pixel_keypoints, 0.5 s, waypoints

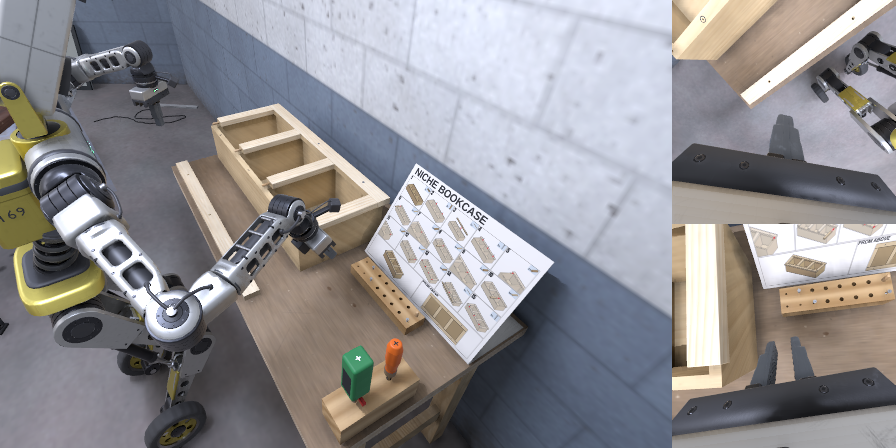R -20 66 934, 39 45 81, 61 53 -59, 20. L -571 -331 1208, -1 75 66, -30 63 -72, 0. Base. Camera 810, 1 -75 -66

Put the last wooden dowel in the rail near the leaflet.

R471507502487531502497545502 L313291502323348501327344501 B572500500
